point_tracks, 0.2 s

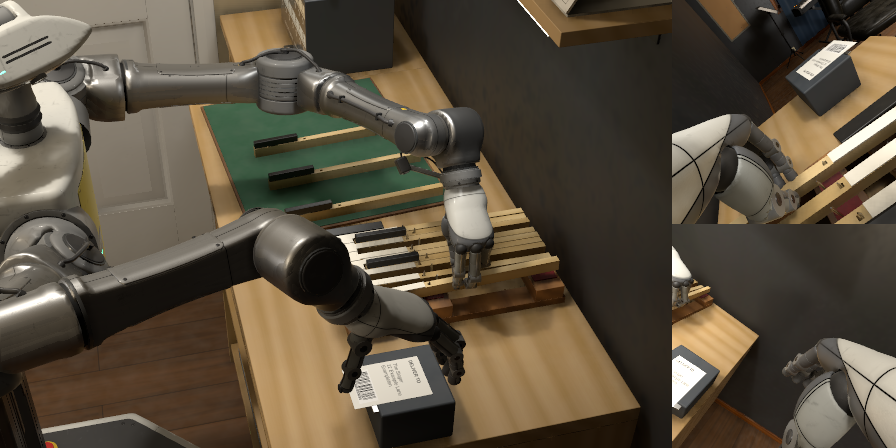R 70 170 1170, 1 78 63, 97 -15 17, 104, tips 9 -10 133, 25 112 135, 7 113 135, -11 113 131. L 200 84 1615, 4 80 60, -21 -58 79, 7, tips 16 -38 134, 26 -61 135, 7 -61 135, -11 -47 60. Base. Camera 1152, -1 -78 -63
0: (398.1, 292.8, 1.095)
1: (343.2, 377.6, 1.160)
2: (445.3, 359.3, 1.181)
3: (0.009, -0.010, 0.133)
4: (0.025, 0.112, 0.135)
5: (0.007, 0.113, 0.135)
6: (-0.011, 0.113, 0.131)
10: (462.0, 215.5, 1.543)
11: (456.8, 269.9, 1.626)
12: (462.0, 280.5, 1.605)
13: (0.016, -0.038, 0.134)
14: (0.026, -0.061, 0.135)
15: (0.007, -0.061, 0.135)
16: (-0.011, -0.047, 0.060)
base: (0.000, 0.000, 0.000)

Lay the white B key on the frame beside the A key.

0: (397.9, 292.8, 1.095)
1: (343.2, 377.6, 1.160)
2: (445.2, 359.3, 1.181)
10: (462.0, 216.0, 1.544)
11: (457.5, 271.7, 1.624)
12: (461.2, 279.4, 1.609)
13: (0.015, -0.054, 0.129)
14: (0.024, -0.054, 0.133)
15: (0.006, -0.054, 0.131)
